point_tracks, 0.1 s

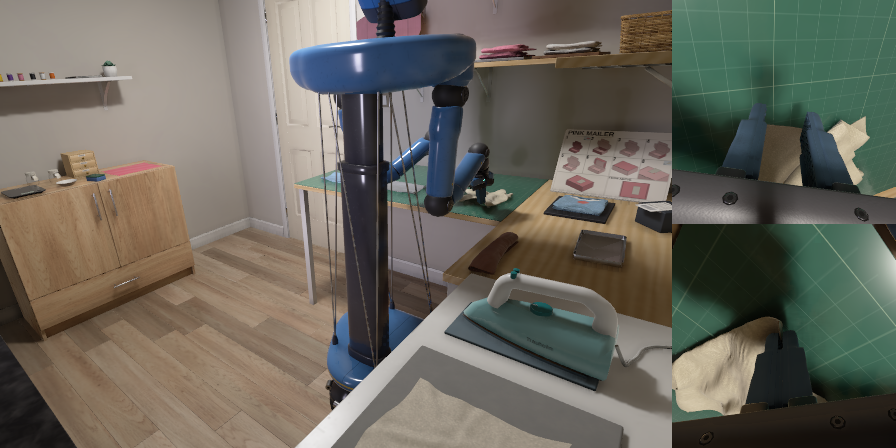R 611 -101 1670, 24 80 54, -93 36 -11, 2. L 491 -200 1831, 32 77 56, 68 -60 43, 32. Base. Camera 1380, -6 -93 -36
0: (478.9, 174.1, 1.605)
1: (482.5, 198.0, 1.671)
2: (477.9, 199.8, 1.669)
10: (436.7, 157.3, 1.764)
11: (444.5, 176.6, 1.842)
12: (438.2, 182.8, 1.820)
base: (0.000, 0.000, 0.000)

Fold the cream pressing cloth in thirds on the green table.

0: (479.3, 174.2, 1.603)
1: (482.9, 198.0, 1.671)
2: (478.4, 200.1, 1.667)
10: (443.1, 159.1, 1.764)
11: (450.1, 179.9, 1.836)
12: (443.1, 185.3, 1.814)
